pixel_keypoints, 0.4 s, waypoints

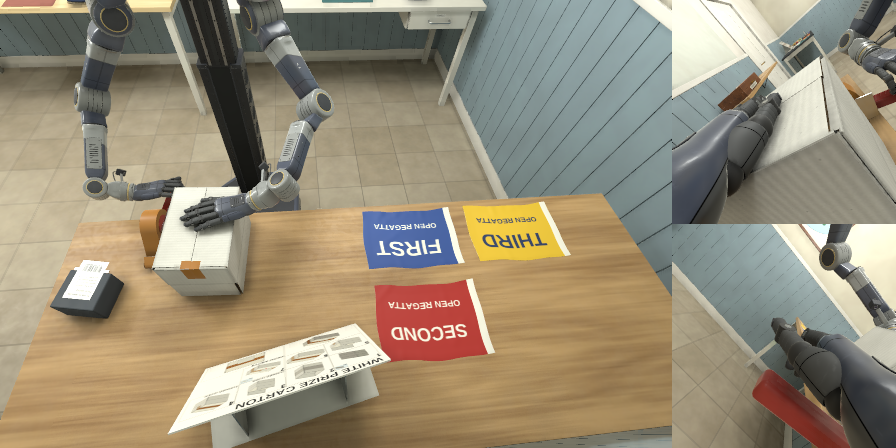R -569 -84 1166, 53 48 70, 81 -53 -25, 0, tips 64 96 80, 23 81 105, 5 84 111, -14 79 106, -31 68 91. L -337 -5 952, -47 57 67, 84 8 53, 29, tips 51 -105 74, 27 -144 97, 4 -153 102, -18 -145 97, -40 -123 85. Base. Camera 1745, 3 -54 -84

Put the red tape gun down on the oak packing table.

R314443519344472518347468518t500500500i500500500m500500500r500500500 L396458501393497498379495503t500501500i500500500m500500500r500500500l500500500 B500500500
